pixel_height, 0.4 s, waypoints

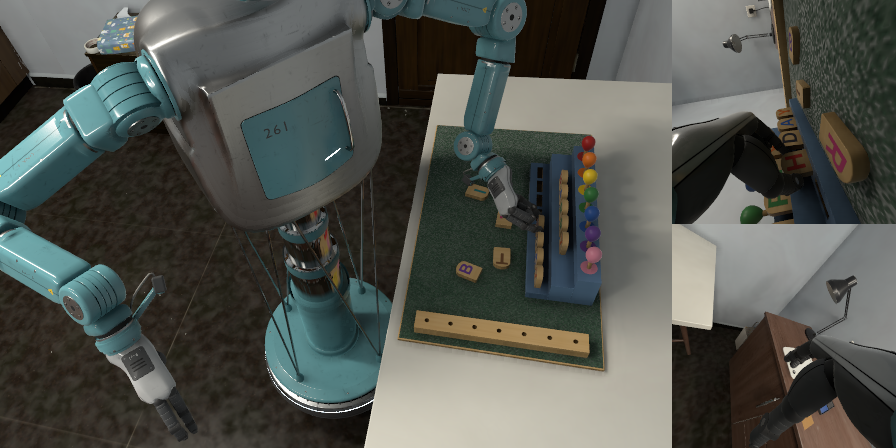R -364 850 356, 0 100 0, 53 0 -85, 96, tips 15 -12 123, 21 106 124, 4 106 125. L 322 1026 797, 79 53 -30, 22 21 95, 20, tips 15 -22 124, 15 -69 125, 7 -45 65. Camera 1086, -9 77 63, 99 12 0

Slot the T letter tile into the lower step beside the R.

R174398237 L536220060500500500498t500500500i500501500m500500500
